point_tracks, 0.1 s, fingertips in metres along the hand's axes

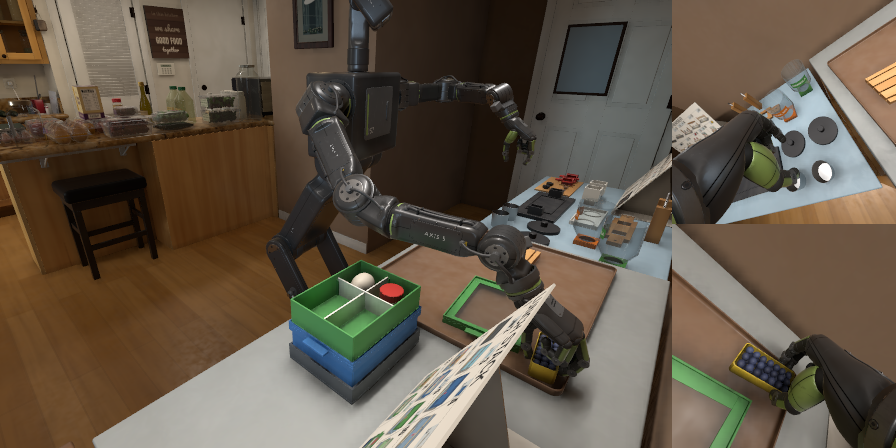R 371 238 646, 0 92 40, 81 23 -54, 37, tips 15 20 124, 24 72 125, 6 73 125, -10 40 64, -21 39 58. L 612 -219 1245, -6 90 43, -82 -28 50, 29, tips 15 -16 124, 15 -77 125, 6 -44 74, -10 -40 66, -22 -39 60. Base. Camera 512, 0 -92 -40
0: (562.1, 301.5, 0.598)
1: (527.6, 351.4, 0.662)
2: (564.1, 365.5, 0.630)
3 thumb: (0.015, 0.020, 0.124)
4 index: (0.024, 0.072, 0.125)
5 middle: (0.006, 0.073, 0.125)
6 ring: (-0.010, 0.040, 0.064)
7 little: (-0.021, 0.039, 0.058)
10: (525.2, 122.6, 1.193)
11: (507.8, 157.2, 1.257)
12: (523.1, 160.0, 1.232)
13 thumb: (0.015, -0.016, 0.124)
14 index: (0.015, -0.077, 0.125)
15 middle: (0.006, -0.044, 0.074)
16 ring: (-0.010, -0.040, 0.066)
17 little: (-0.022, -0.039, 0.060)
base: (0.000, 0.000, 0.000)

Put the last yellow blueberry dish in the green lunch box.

0: (563.3, 296.9, 0.595)
1: (533.2, 349.2, 0.654)
2: (560.3, 359.5, 0.631)
3 thumb: (0.016, 0.042, 0.119)
4 index: (0.023, 0.060, 0.123)
5 middle: (0.006, 0.062, 0.122)
6 ring: (-0.010, 0.040, 0.061)
7 little: (-0.021, 0.040, 0.056)
14 index: (0.015, -0.076, 0.125)
17 little: (-0.021, -0.039, 0.059)
